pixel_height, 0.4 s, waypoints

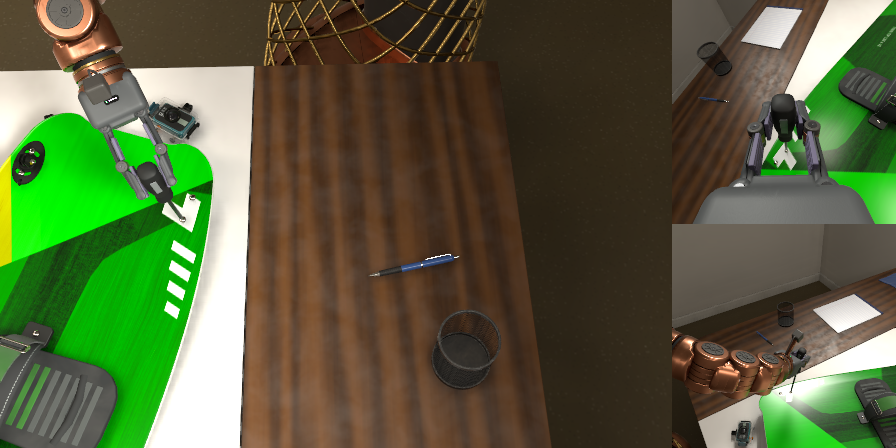R -240 859 504, 41 54 -74, -90 10 -43, 26. Camera 1082, -1 89 46, 100 1 0

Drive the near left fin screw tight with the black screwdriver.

R154182219500500500475
